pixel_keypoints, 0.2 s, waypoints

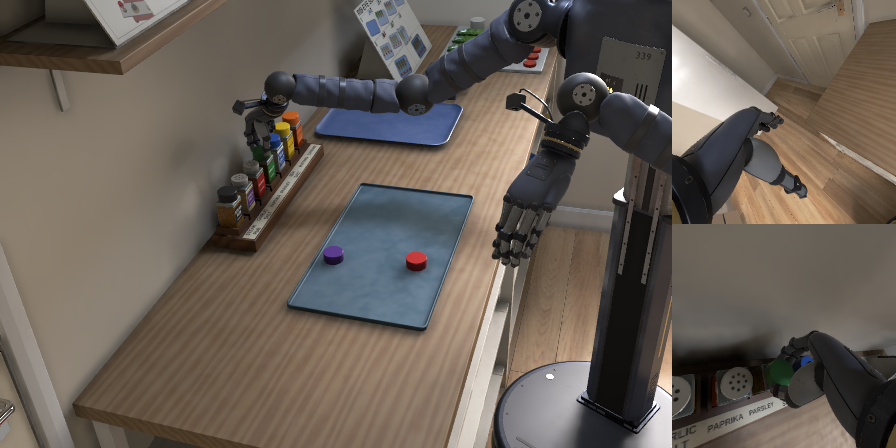R -187 -186 1932, 6 84 54, -56 -42 71, 36, tips 15 23 124, 24 73 125, 5 74 125, -10 43 56, -22 42 51. L 285 19 1181, 7 84 54, 71 -42 56, 96, tips 15 12 123, 21 -106 124, 4 -106 125, -13 -107 122, -28 -104 102. Base. Camera 1882, -7 -84 -54

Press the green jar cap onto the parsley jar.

R420330505429400507421391502t505545480i497475493m501478492r500500500l500500500 L690415500 B500500500
